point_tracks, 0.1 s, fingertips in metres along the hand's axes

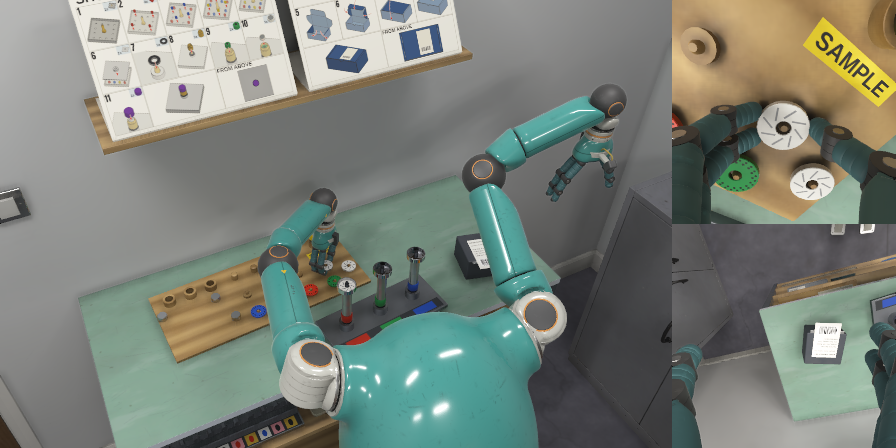R 576 -86 1541, 1 74 67, -96 18 -19, 126, tips 0 -75 146, 12 74 147, -12 74 147. L -30 114 1890, 1 74 67, 47 -60 65, 35, tips 0 27 146, 12 -25 147, -12 -25 147. Base. Camera 1376, -1 -74 -67
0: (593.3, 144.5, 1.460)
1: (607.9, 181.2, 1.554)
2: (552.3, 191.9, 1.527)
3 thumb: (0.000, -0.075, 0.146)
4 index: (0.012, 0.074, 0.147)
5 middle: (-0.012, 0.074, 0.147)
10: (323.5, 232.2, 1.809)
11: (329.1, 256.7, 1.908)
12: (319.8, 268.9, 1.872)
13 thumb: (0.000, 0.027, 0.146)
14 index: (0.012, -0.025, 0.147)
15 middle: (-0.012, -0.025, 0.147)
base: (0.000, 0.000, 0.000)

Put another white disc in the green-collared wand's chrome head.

0: (593.3, 144.5, 1.460)
1: (607.9, 181.2, 1.554)
2: (552.2, 191.9, 1.527)
10: (323.4, 232.3, 1.809)
11: (327.7, 258.6, 1.903)
12: (321.2, 267.2, 1.877)
13 thumb: (0.000, 0.018, 0.144)
14 index: (0.012, -0.021, 0.146)
15 middle: (-0.012, -0.018, 0.145)
